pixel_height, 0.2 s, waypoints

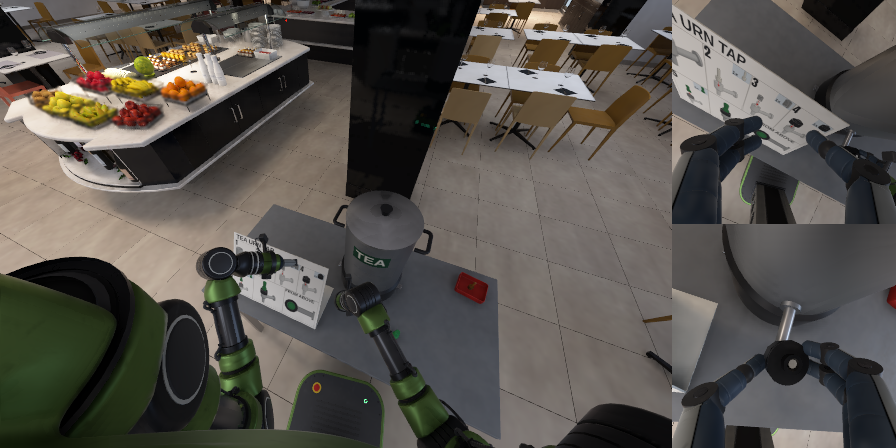R 78 823 298, 32 89 32, 94 -32 -4, 37, tips 0 -27 144, 12 27 146, -12 26 147. L -173 651 348, 15 90 41, 98 -19 5, 47, tips 0 33 145, 12 -32 147, -12 -32 147. Base. Camera 991, 0 78 63, 100 0 0

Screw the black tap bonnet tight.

R356299168501572500485t500531487i500475492m500474491 L281265340500500500501t500500501i500500500m500500500 B500500500
